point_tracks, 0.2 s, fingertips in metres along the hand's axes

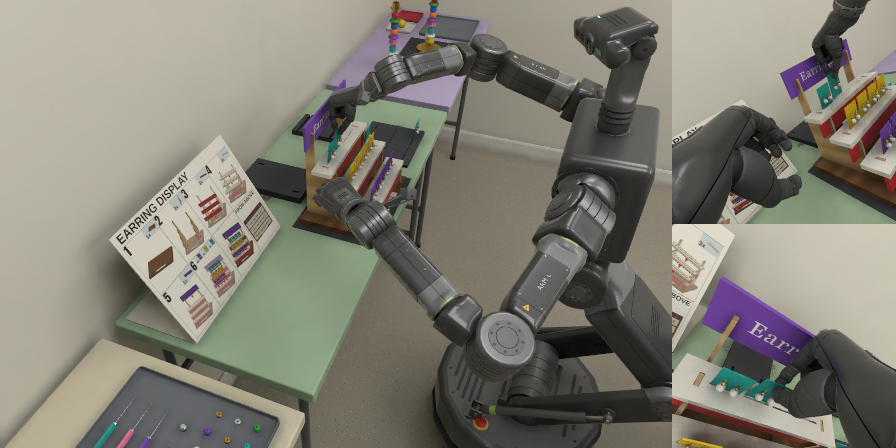R 6 -248 1394, -14 71 69, -86 -44 27, 0, tips 15 40 124, 17 52 125, 6 45 63, -10 43 56, -22 42 51. L 13 -43 1196, -6 25 97, 53 83 -18, 30, tips 15 -25 125, 21 -70 126, 4 -69 125, -13 -70 121, -28 -72 109. Base. Camera 977, 0 -75 -66
0: (344.7, 87.5, 1.311)
1: (340.8, 129.5, 1.392)
2: (334.2, 126.5, 1.397)
3 thumb: (0.015, 0.040, 0.124)
4 index: (0.017, 0.052, 0.125)
5 middle: (0.006, 0.045, 0.063)
6 ring: (-0.010, 0.043, 0.056)
7 little: (-0.022, 0.042, 0.051)
10: (344.8, 186.8, 1.080)
11: (346.8, 212.9, 1.192)
12: (334.9, 194.6, 1.201)
13 thumb: (0.015, -0.025, 0.125)
14 index: (0.021, -0.070, 0.126)
15 middle: (0.004, -0.069, 0.125)
16 ring: (-0.013, -0.070, 0.121)
17 little: (-0.028, -0.072, 0.109)
base: (0.000, 0.000, 0.000)

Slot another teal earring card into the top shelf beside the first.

0: (344.2, 91.2, 1.319)
1: (340.8, 133.0, 1.399)
2: (334.2, 130.1, 1.405)
3 thumb: (0.016, 0.051, 0.120)
4 index: (0.018, 0.041, 0.121)
5 middle: (0.006, 0.045, 0.062)
7 little: (-0.021, 0.041, 0.051)
10: (344.7, 186.8, 1.080)
11: (346.9, 213.1, 1.192)
12: (334.7, 194.5, 1.201)
13 thumb: (0.015, -0.024, 0.125)
14 index: (0.021, -0.070, 0.125)
15 middle: (0.004, -0.070, 0.125)
17 little: (-0.027, -0.072, 0.109)
